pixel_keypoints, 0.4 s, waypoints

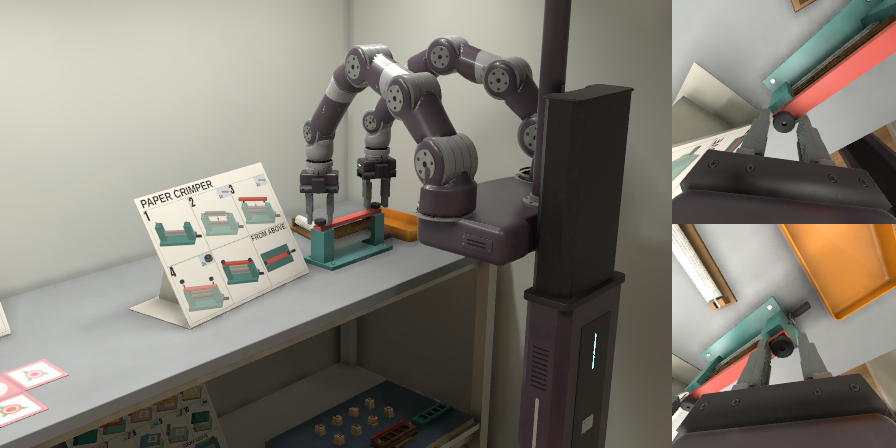R 107 -57 2372, -1 96 29, 94 -9 33, 39. L -40 -13 2228, 1 95 30, 100 2 -7, 39. Base. Camera 777, 0 -95 -30

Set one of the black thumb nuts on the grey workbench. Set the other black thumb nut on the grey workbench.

R540402500528465510549470490 L483422500490495490477486509 B500500500
